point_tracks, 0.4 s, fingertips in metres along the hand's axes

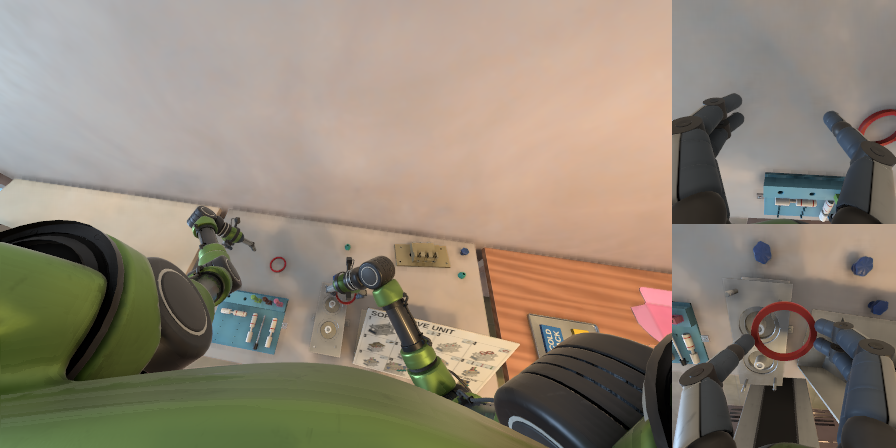R 35 239 778, 0 51 86, 100 0 1, 66, tips 0 -42 146, 12 41 146, -12 41 147. L -423 105 1012, 0 51 86, 99 14 -8, 90, tips 0 54 145, 12 -53 147, -12 -53 147. Base. Camera 972, 0 -51 -86
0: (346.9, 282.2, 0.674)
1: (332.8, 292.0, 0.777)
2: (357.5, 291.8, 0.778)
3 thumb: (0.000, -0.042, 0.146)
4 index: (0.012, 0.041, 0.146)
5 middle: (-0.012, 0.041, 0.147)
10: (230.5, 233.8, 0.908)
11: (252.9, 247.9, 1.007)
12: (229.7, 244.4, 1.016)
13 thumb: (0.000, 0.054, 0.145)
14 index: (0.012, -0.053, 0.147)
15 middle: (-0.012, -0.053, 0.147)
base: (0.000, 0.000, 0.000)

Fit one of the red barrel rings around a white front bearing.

0: (331.0, 294.1, 0.702)
1: (321.3, 302.0, 0.805)
2: (341.2, 301.9, 0.806)
3 thumb: (0.000, -0.037, 0.145)
4 index: (0.012, 0.037, 0.146)
5 middle: (-0.012, 0.038, 0.146)
10: (230.6, 233.9, 0.909)
11: (252.9, 248.0, 1.008)
12: (229.7, 244.4, 1.016)
14 index: (0.012, -0.053, 0.146)
